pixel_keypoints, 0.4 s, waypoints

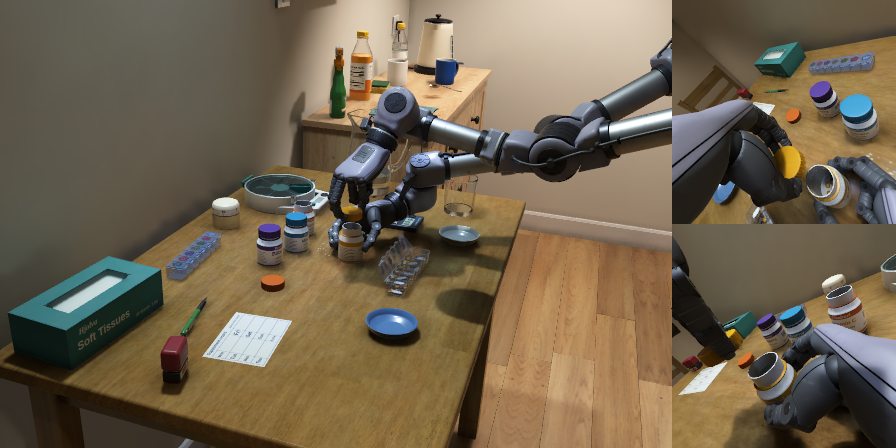R 31 42 1471, -29 72 -64, -95 -14 27, 45, tips 15 16 124, 23 75 125, 5 76 125, -11 40 64, -27 38 58. L 29 -27 1410, -3 92 38, 76 -23 61, 38, tips 15 -20 124, 23 -72 126, 5 -73 125, -12 -43 56, -28 -40 51. Base. Camera 640, 3 -92 -39

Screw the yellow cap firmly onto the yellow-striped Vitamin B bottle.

R529469500526531501502526499t504539487i498479495m500479493r500500496l500500496 L516392500521475497505482503t501487498i500506499m500507498r500501501l501501502 B500501500
